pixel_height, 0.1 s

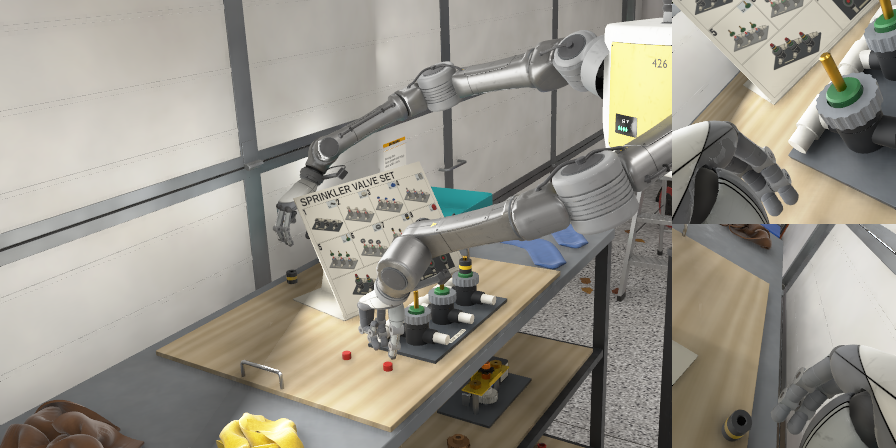R -143 623 1878, 0 100 0, -82 0 -57, 46, tips 14 20 134, 26 82 135, 7 82 136, -11 44 71. L 48 678 1336, 0 100 0, 44 0 -90, 33, tips 15 -26 134, 25 -75 135, 7 -76 136, -11 -43 71. Base. Camera 741, -2 30 95, 100 7 0

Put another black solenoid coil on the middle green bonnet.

R312236100500490499501i500500500r500500500 L386345063t500500500i500499500m500500500r500500500 B500500500
